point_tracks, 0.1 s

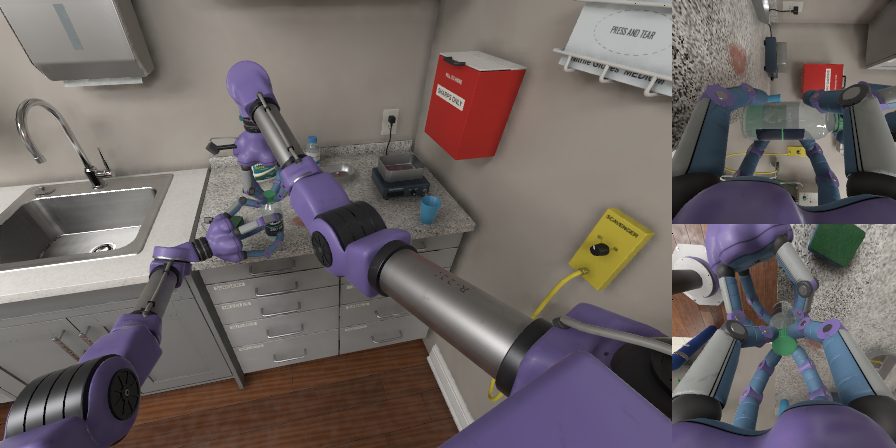R -178 -80 798, 0 77 63, 51 -55 66, 29, tips 0 -24 178, 25 -5 178, 4 24 178, -23 5 178. L -183 -8 851, 81 -37 46, -42 -91 0, 75, tips 0 49 179, 46 2 178, -2 -45 177, -47 0 177. Head -27 40. Camera 1540, 0 -77 -64
0: (261.1, 151.4, 0.721)
1: (262.2, 197.5, 0.781)
2: (274.2, 188.7, 0.814)
3: (0.000, -0.024, 0.178)
4: (0.025, -0.005, 0.178)
5: (0.004, 0.024, 0.178)
6: (-0.023, 0.005, 0.178)
10: (230.2, 236.5, 0.796)
11: (264.1, 205.1, 0.851)
12: (277.9, 235.3, 0.851)
13: (0.000, 0.049, 0.179)
14: (0.046, 0.002, 0.178)
15: (-0.002, -0.045, 0.177)
16: (-0.047, 0.000, 0.177)
head: (-0.469, 0.691)

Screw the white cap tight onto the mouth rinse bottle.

0: (261.0, 151.1, 0.721)
1: (264.1, 195.8, 0.786)
2: (272.4, 189.6, 0.808)
3: (0.002, -0.003, 0.166)
4: (-0.008, 0.010, 0.156)
5: (-0.010, -0.005, 0.160)
6: (0.007, -0.010, 0.158)
10: (230.2, 236.5, 0.796)
11: (265.2, 207.4, 0.851)
12: (276.8, 232.9, 0.851)
13: (0.000, 0.031, 0.172)
14: (0.026, -0.007, 0.170)
15: (0.007, -0.028, 0.171)
16: (-0.027, 0.009, 0.171)
head: (-0.472, 0.690)
